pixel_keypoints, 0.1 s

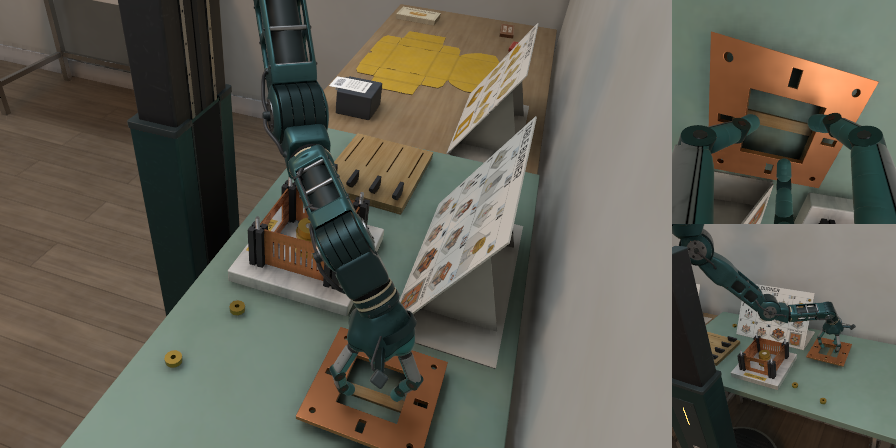R 57 233 858, -5 78 62, -81 -40 43, 64, tips 0 -40 153, 34 20 153, -35 20 153. Base. Camera 768, 5 -78 -62

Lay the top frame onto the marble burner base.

R543651504558751505515710502t500500500i500500500m500500500 B500500500
